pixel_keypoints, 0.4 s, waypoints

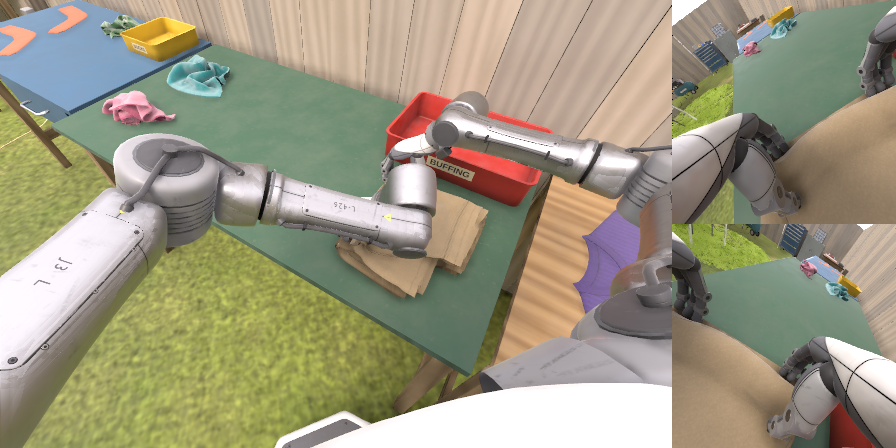R 173 -104 816, 6 71 70, -84 -35 42, 61, tips 12 12 134, 25 89 136, 6 89 136, -11 89 132. L 69 26 717, 15 61 78, 84 34 -43, 60, tips 12 -12 134, 25 -88 135, 6 -89 135, -11 -90 131. Base. Head -20 52. Camera 629, 0 -62 -79

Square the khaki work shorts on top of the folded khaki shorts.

R571379502579446503554435497t501506500i500492500m500491500r500492500 L525462501543524503517508496t501494500i500508500m500508500r500508500 B500500500
